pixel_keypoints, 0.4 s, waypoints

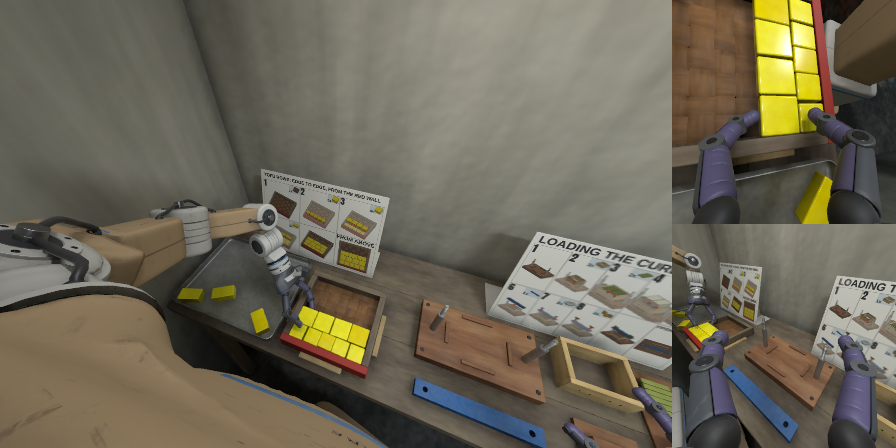R 419 291 374, -30 -57 76, 95 -21 22, 126, tips 0 -74 146, 0 74 147. L -88 255 704, 41 89 19, -37 36 -85, 56, tips 0 36 146, 0 -36 147. Base. Head 33 45. Camera 730, 0 -71 -71

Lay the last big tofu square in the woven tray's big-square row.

R877907500738812500805757500 L448568490460636484474608496t500500500i500499500
